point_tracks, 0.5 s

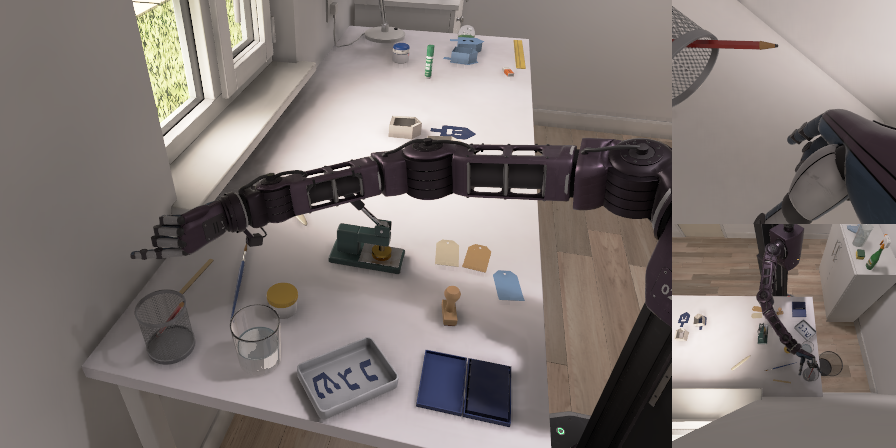R -287 19 840, -98 -2 18, -17 54 -83, 61, tips 13 -11 103, 13 89 104, 6 37 62, -8 33 55, -18 32 49. Camera 737, -1 -80 -60
0: (223.7, 237.3, 0.818)
1: (162.1, 221.4, 0.874)
2: (138.8, 250.3, 0.806)
3: (0.013, -0.011, 0.103)
4: (0.013, 0.089, 0.104)
5: (0.006, 0.037, 0.062)
6: (-0.008, 0.033, 0.055)
7: (-0.018, 0.032, 0.049)

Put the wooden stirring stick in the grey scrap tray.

0: (216.3, 233.4, 0.858)
1: (183.8, 221.0, 0.955)
2: (151.1, 246.5, 0.899)
3: (0.013, -0.011, 0.104)
4: (0.012, 0.089, 0.104)
5: (0.006, 0.036, 0.062)
6: (-0.009, 0.033, 0.055)
